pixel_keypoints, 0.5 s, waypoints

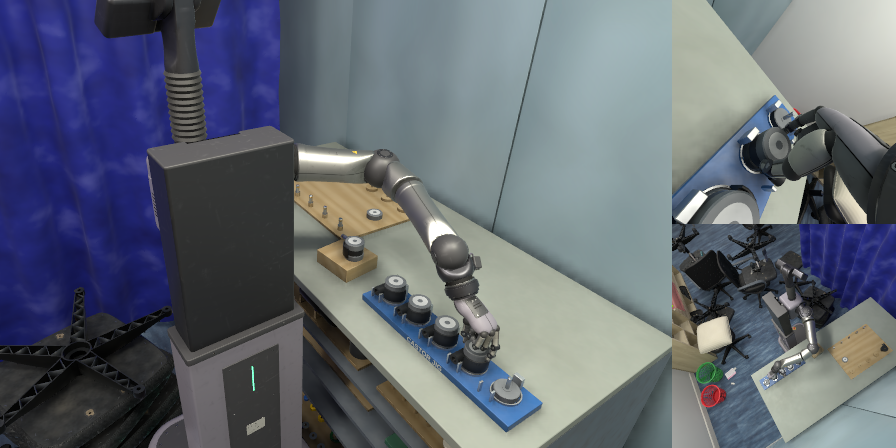R 280 245 977, -2 87 50, 56 43 -71, 28, tips 13 11 104, 12 67 105, 5 38 53, -8 36 47. Base. Camera 763, 4 -86 -51

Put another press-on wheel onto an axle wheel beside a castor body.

R649611502632675497645690508t501518497i502482497m500500500r500500500 B500500500
